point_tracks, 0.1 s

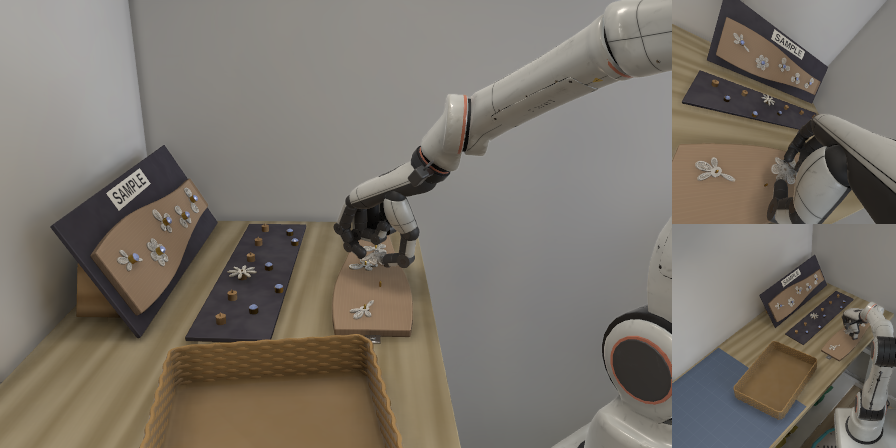R 68 67 1051, -1 93 38, -81 -23 53, 19, tips 24 38 155, 24 95 156, 9 62 104, -15 57 92, -30 56 83. Base. Camera 482, -1 -94 -35
0: (377.0, 196.4, 1.006)
1: (383.7, 264.7, 1.040)
2: (364.9, 258.8, 1.061)
3: (0.024, 0.038, 0.155)
4: (0.024, 0.095, 0.156)
5: (0.009, 0.062, 0.104)
6: (-0.015, 0.057, 0.092)
7: (-0.030, 0.056, 0.083)
base: (0.000, 0.000, 0.000)

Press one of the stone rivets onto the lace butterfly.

0: (382.9, 200.3, 0.997)
1: (390.4, 269.2, 1.030)
2: (370.9, 263.9, 1.050)
4: (0.023, 0.094, 0.156)
6: (-0.015, 0.058, 0.092)
